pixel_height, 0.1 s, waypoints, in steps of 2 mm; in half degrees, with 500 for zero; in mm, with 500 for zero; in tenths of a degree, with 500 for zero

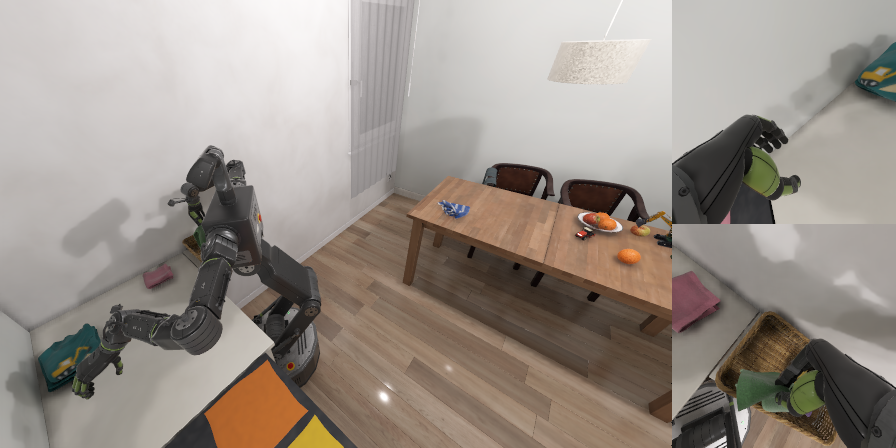R -789 804 1147, 32 91 -28, -69 42 59, 4, tips 7 28 124, 18 45 124, 4 48 125, -13 48 122, -28 49 110. L -741 812 357, -11 99 -9, 74 14 66, 51, tips 15 -14 124, 21 -80 125, 4 -80 125, -13 -80 122, -28 -82 110. Base. Camera 1774, -2 58 81, 100 4 0

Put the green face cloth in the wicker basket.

R201230469500499500496t511528491i502490495m501492497r500500499l500500500 L104377481500500500501t500500500i500500500m500500500r500500500l500501500 B500500500
